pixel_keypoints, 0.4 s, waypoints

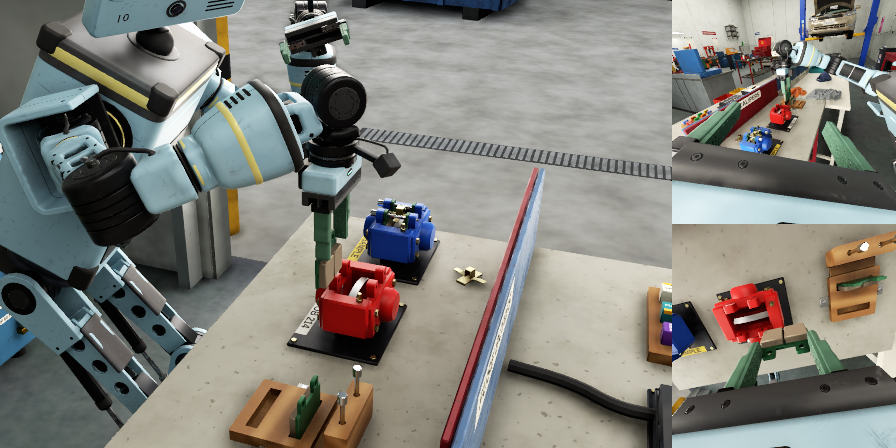R -5 22 1072, -1 90 44, -34 41 -85, 61. L -39 -344 1485, 8 51 -85, -96 28 9, 110. Base. Camera 1573, 0 -89 -45

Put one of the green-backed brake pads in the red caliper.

R517388550524488542508517553 L476209500
